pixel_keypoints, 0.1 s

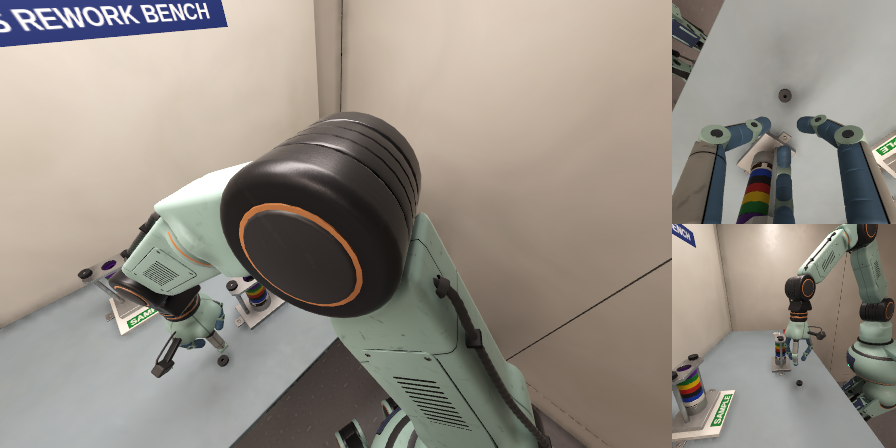R -275 253 534, -1 71 71, -81 -42 41, 35, tips 0 -26 146, 22 13 146, -22 13 146. Base. Camera 1515, 0 -71 -70

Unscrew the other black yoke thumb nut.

R353609474381666467372632491t500500500i500500500m500501500 B500500500
